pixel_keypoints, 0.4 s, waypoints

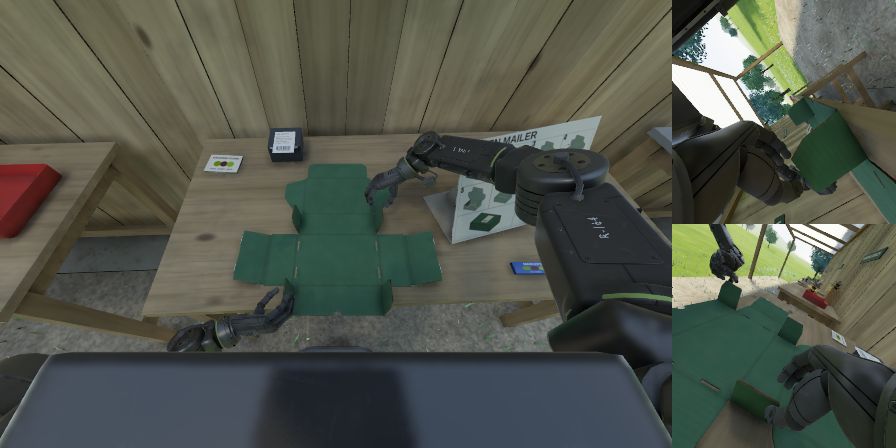R 129 -60 705, -8 71 70, -100 -7 -4, 30, tips 13 17 104, 18 60 105, 3 61 105, -10 61 102, -23 65 92. L -125 169 557, 45 -70 56, -89 -32 31, 29, tips 13 -19 105, 18 -60 105, 3 -60 105, -10 -61 102, -23 -65 92. Base. Head 0 58. Camera 1472, 0 -53 -85

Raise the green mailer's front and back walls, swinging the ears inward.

R548433556545482549534481550t500506500i500492500m500492500r500491500l500495500 L418682559443607548455616557t499494500i500508500m500508500r500508500l500505500 B500500500 E499500
